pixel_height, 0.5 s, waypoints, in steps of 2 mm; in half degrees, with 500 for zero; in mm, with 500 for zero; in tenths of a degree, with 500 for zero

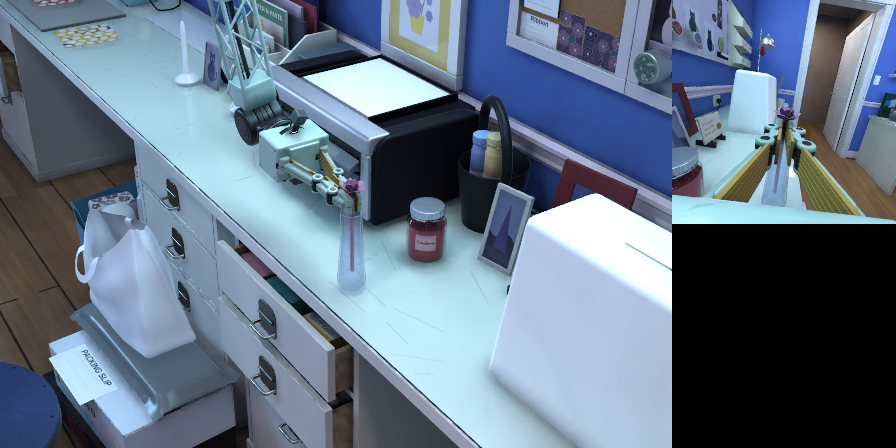R 19 823 1473, 54 9 -84, -84 0 -54, 7. Base. Camera 1763, 0 51 86, 100 1 0

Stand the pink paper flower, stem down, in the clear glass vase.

R348199470500500500539
